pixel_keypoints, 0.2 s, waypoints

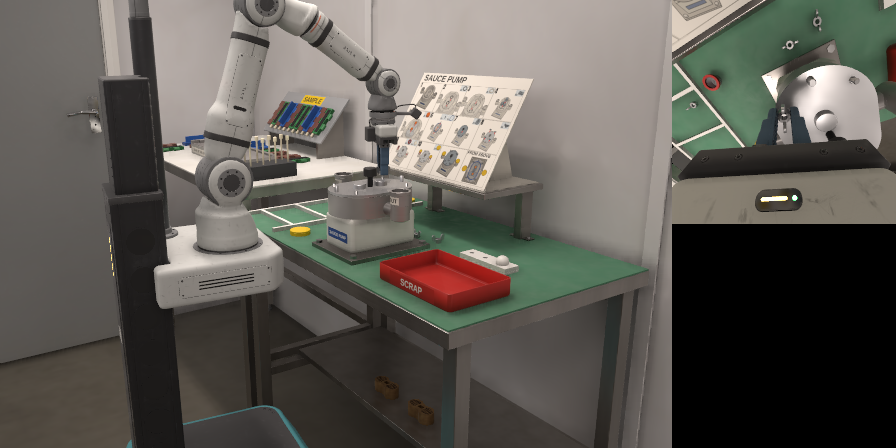R 123 -142 1764, 2 96 27, 20 26 -94, 17. Base. Camera 529, -2 -96 -27

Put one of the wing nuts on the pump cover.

R546351501544419499547422503 B500500500
